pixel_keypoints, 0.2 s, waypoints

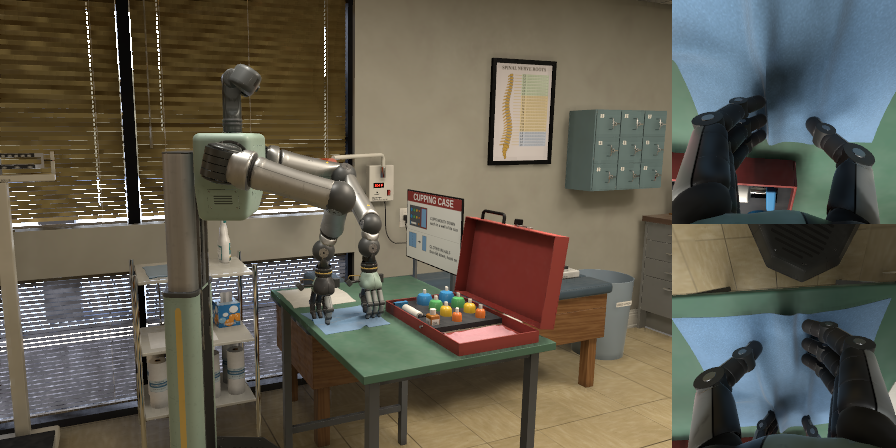R -43 320 1917, 0 99 17, -40 -16 90, 46, tips 0 -35 145, 23 29 147, 0 28 147, -23 28 147. L 119 310 1980, 2 99 14, -38 -13 92, 45, tips 0 35 145, 23 -30 147, 0 -28 147, -23 -28 147. Base. Camera 631, 0 -99 -15

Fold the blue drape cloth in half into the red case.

R487588500489641503483634498t500508498i500498499m500497499r500497499 L532580501529626498535633503t500491498i500504499m500502499r500502499 B500500500
